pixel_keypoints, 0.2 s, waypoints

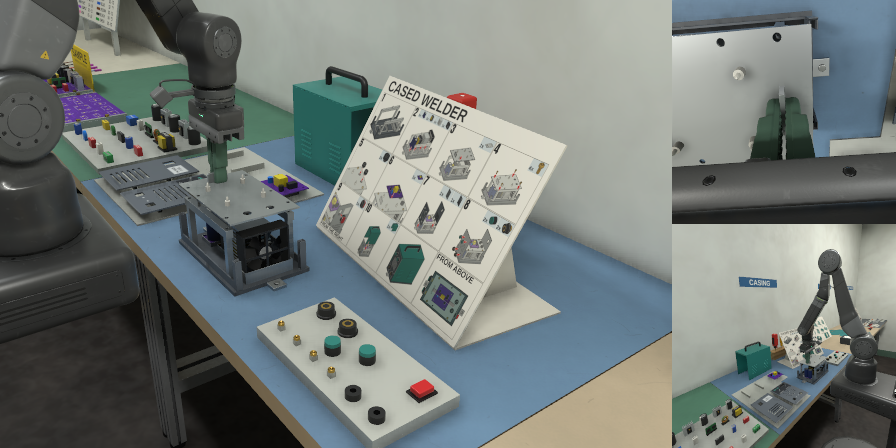R -199 -84 1112, -2 90 43, -58 -36 73, 3. Base. Camera 1339, 0 -90 -44

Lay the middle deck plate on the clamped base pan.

R377323500385429502381425499
